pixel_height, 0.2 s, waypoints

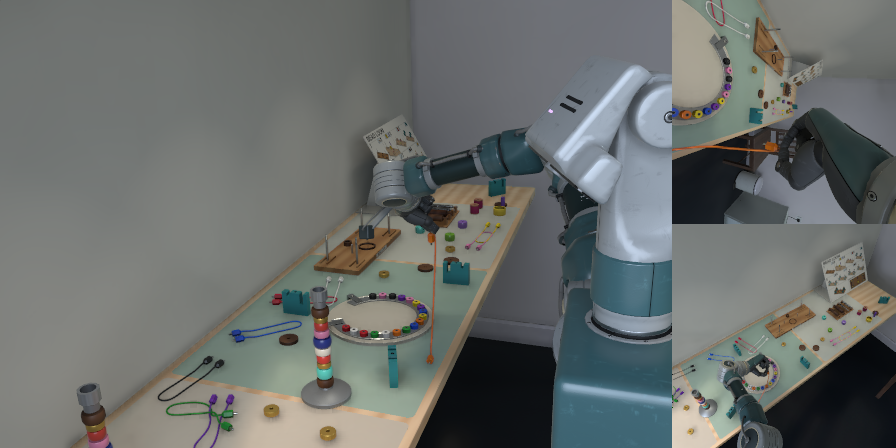R 176 471 1336, 69 68 24, -32 -1 95, 0, tips 17 39 107, 19 50 108, 7 46 62, -10 43 56, -22 42 50. Base. Camera 699, -2 32 95, 100 6 0

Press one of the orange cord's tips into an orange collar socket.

R436250180500500500501t503518488i504482486m500500498r500501499l500501499
